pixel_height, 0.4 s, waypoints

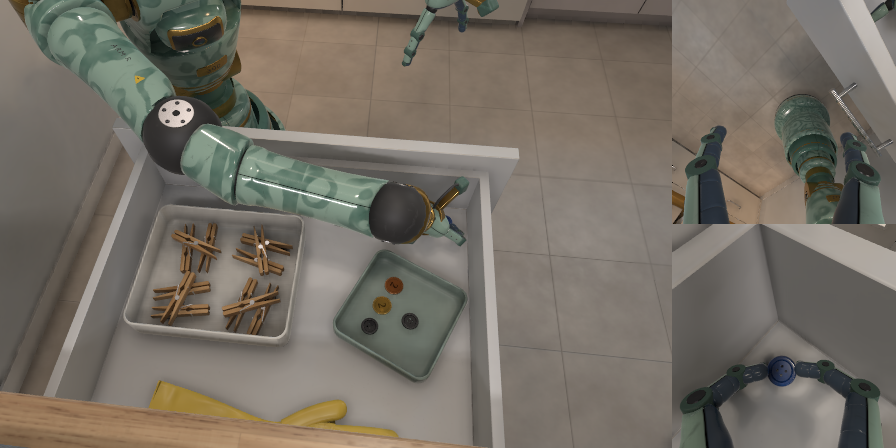R 147 577 337, 52 76 38, 59 1 -81, 17, tips 0 -16 84, 0 12 85. L 122 419 511, 0 100 0, -78 0 -63, 83, tips 0 50 96, 0 -49 97. Camera 591, -1 87 50, 100 1 0

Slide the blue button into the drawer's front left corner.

R450222001499500500485t500502498i500496498 L435041172
